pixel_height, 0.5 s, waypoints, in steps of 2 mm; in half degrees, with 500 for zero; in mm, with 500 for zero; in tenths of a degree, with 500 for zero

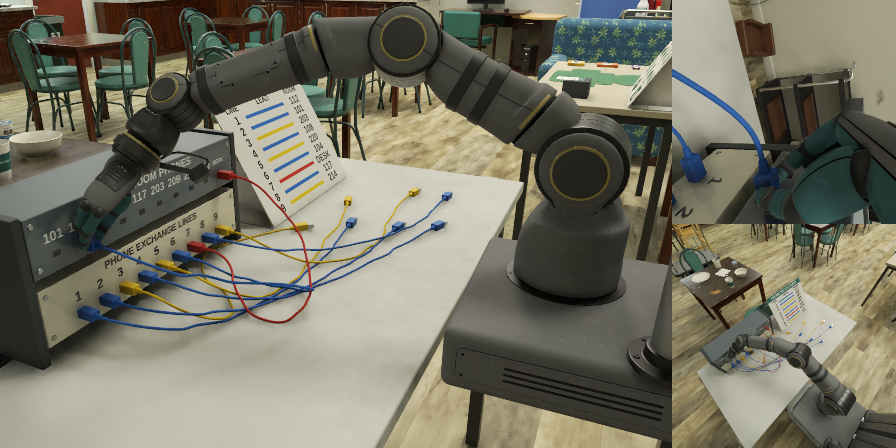R -331 334 736, -49 86 15, -31 -1 -95, 2, tips 16 30 103, 14 51 106, 6 38 52. Base. Camera 1312, 0 39 92, 100 0 0

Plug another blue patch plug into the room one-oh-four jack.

R087236488501501501498t501528485i506468483m500500500 B500500500
